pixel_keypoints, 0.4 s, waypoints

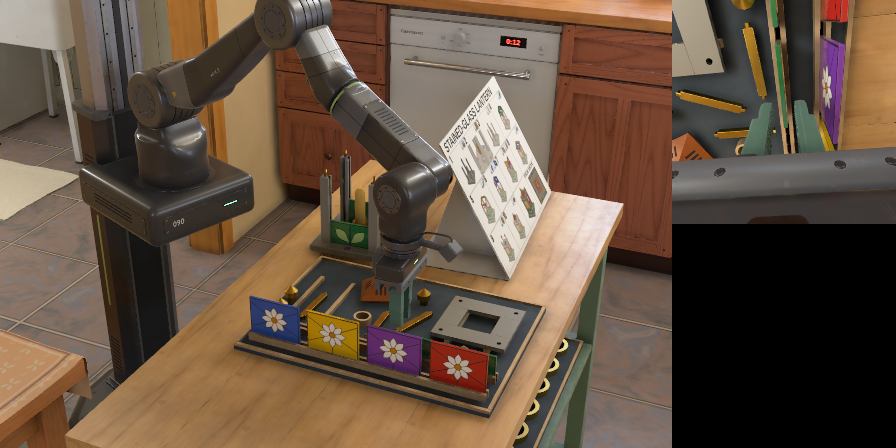R 106 149 1599, 1 89 46, -44 42 -80, 20. Base. Camera 958, -1 -89 -46

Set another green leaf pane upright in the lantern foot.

R563570513566654512557672512 B500500500
